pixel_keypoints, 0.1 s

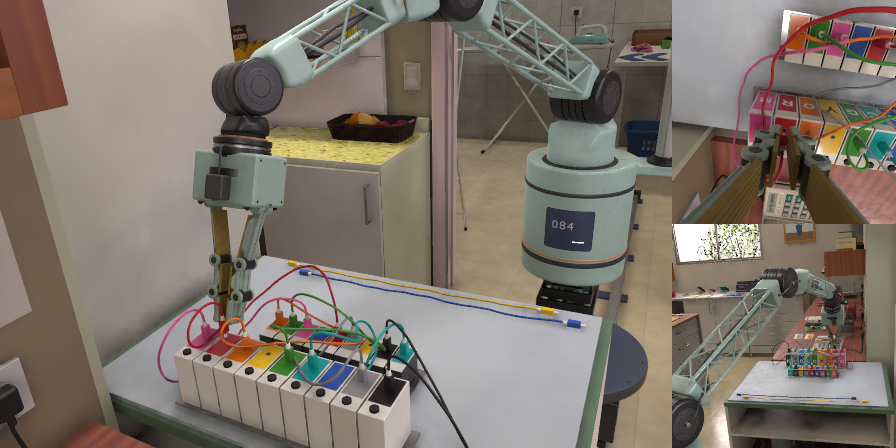R -166 132 882, -9 99 8, 88 12 -47, 10. Base. Camera 597, -7 -92 -38

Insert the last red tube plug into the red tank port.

R400512501389623498399627503 B500500500
